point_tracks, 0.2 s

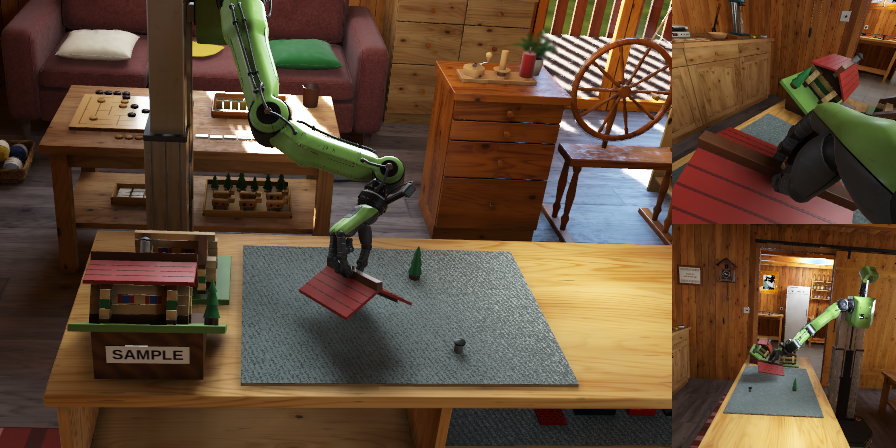R 36 96 1703, 5 100 1, -89 5 -45, 9, tips 14 36 123, 23 60 125, 6 61 124, -10 41 57. Base. Camera 1036, 8 -87 -49
0: (349.4, 211.4, 1.702)
1: (358.9, 269.3, 1.709)
2: (346.3, 270.4, 1.696)
3: (0.014, 0.036, 0.123)
4: (0.023, 0.060, 0.125)
5: (0.006, 0.061, 0.124)
6: (-0.010, 0.041, 0.057)
base: (0.000, 0.000, 0.000)

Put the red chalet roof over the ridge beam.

0: (339.9, 207.1, 1.701)
1: (354.7, 264.1, 1.698)
2: (347.2, 265.4, 1.685)
3: (0.017, 0.053, 0.117)
4: (0.022, 0.050, 0.122)
5: (0.005, 0.055, 0.122)
